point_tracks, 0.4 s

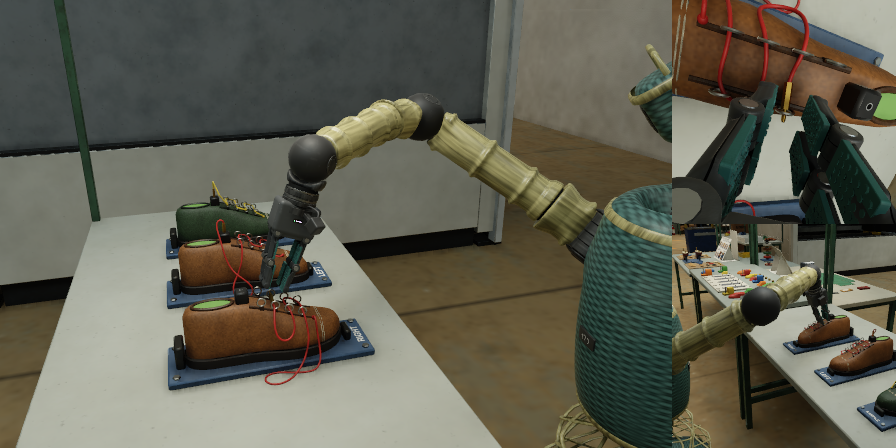R -112 99 1059, -30 94 15, -90 -23 -36, 22. Camera 1426, -1 -94 -35
0: (293.5, 215.4, 1.040)
1: (285.2, 278.4, 1.066)
2: (263.7, 273.9, 1.051)

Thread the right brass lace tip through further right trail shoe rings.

0: (289.4, 215.4, 1.059)
1: (280.3, 275.7, 1.092)
2: (259.5, 271.3, 1.077)
